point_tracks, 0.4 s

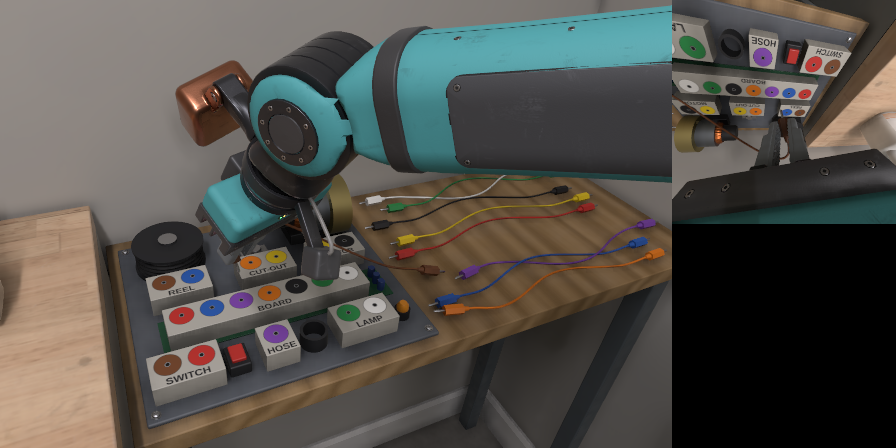R -103 24 541, -42 48 77, -68 39 -62, 12. Camera 461, 5 -82 -57
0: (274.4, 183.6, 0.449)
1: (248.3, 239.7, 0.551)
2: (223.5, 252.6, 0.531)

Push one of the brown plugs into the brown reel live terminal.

0: (259.4, 188.8, 0.503)
1: (199.2, 228.4, 0.585)
2: (188.0, 237.6, 0.570)
